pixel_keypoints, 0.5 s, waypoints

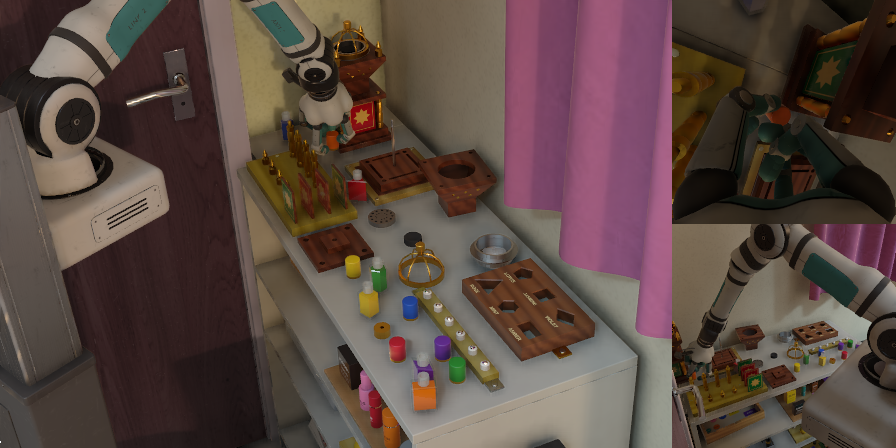R -7 -190 2196, 13 46 88, 99 2 -16, 22, tips 0 -19 146, -21 7 88, -10 -13 112, -13 16 146, -39 -13 146. Base. Camera 1115, -8 -83 -55

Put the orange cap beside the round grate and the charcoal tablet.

R527322437530376439544378438t500504498i501499506m499497493r503493496l500500500
